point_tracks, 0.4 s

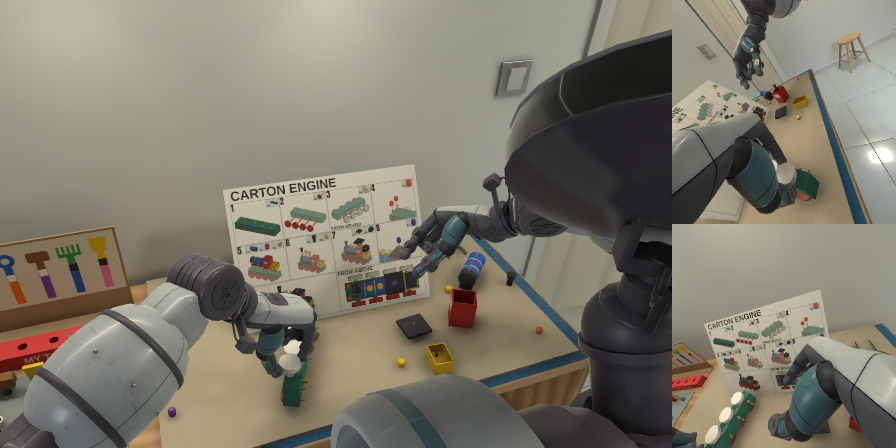R 147 67 1000, -71 69 13, -19 -36 91, 34, tips 22 20 154, 21 95 155, 9 55 92. L -80 234 920, 0 81 58, -77 37 -52, 19, tips 21 -30 153, 23 -84 155, 9 -55 79. Base. Camera 822, 2 -83 -56
0: (460.8, 214.4, 0.984)
1: (418.2, 265.0, 0.975)
2: (409.0, 252.8, 1.025)
3: (0.022, 0.020, 0.154)
4: (0.021, 0.095, 0.155)
5: (0.009, 0.055, 0.092)
10: (285.4, 308.6, 0.850)
11: (279.6, 364.4, 0.910)
12: (298.0, 353.1, 0.930)
13: (0.021, -0.030, 0.153)
14: (0.023, -0.084, 0.155)
15: (0.009, -0.055, 0.079)
base: (0.000, 0.000, 0.000)

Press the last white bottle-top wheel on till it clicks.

0: (460.9, 214.4, 0.984)
1: (418.3, 265.0, 0.975)
2: (409.1, 252.9, 1.024)
3: (0.022, 0.021, 0.154)
10: (285.9, 308.8, 0.852)
11: (283.3, 362.7, 0.915)
12: (294.6, 355.8, 0.928)
13: (0.022, -0.038, 0.152)
14: (0.024, -0.077, 0.153)
15: (0.009, -0.055, 0.080)
